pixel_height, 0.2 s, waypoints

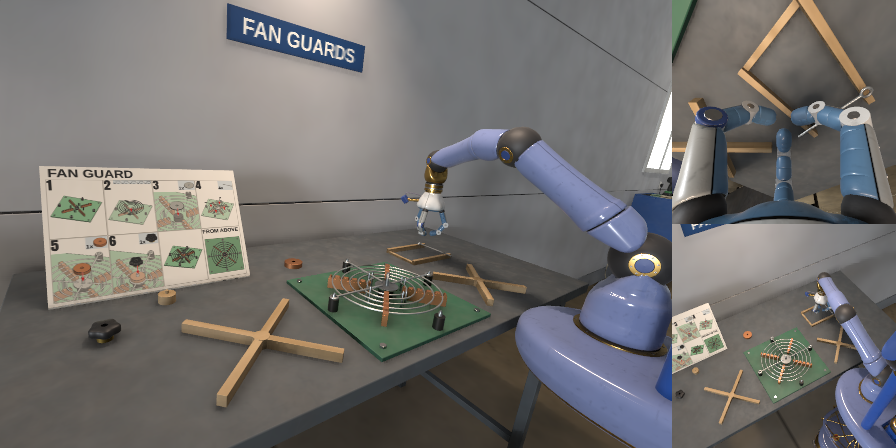R 345 303 1145, 1 100 -1, 63 0 78, 20, tips 0 -18 133, 15 9 133, -15 9 133. Base. Camera 395, 3 25 97, 99 -10 0

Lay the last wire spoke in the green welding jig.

R430231091501517500499t500500500i500500500m500500500 B500500500
